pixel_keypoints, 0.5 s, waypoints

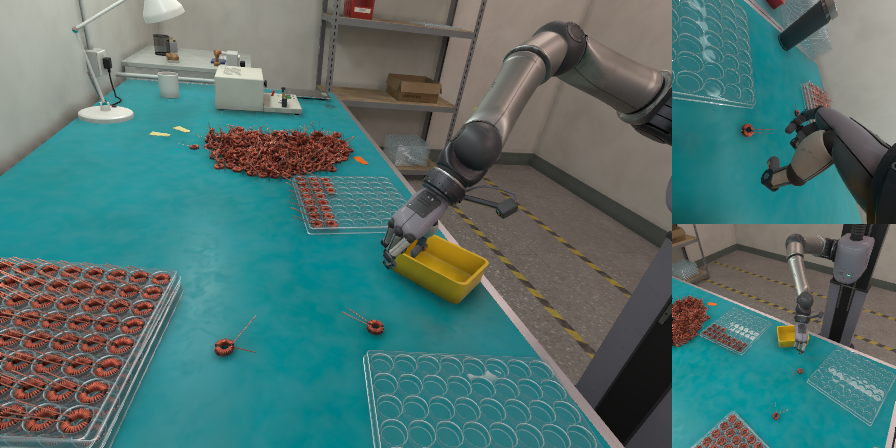R 101 59 607, -22 78 59, -74 26 -62, 26, tips 13 13 90, 14 65 91, 5 37 63, -9 34 56. Camera 449, 11 -86 -49

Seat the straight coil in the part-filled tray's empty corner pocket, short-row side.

R579543485556618489540639482t500500500i499500500m499500500r500500500
